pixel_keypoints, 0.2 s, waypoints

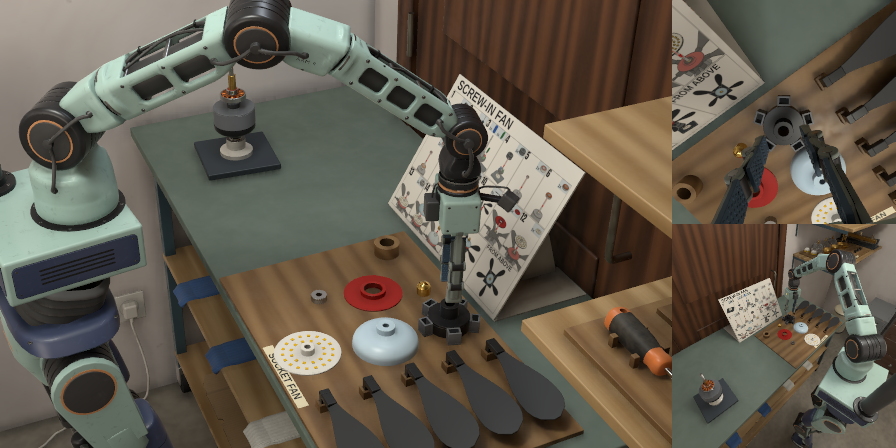R 192 94 1718, 0 83 55, 7 55 -83, 48. Base. Camera 1122, -1 -84 -54

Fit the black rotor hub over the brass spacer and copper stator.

R617493503610566502617601502 B500500500
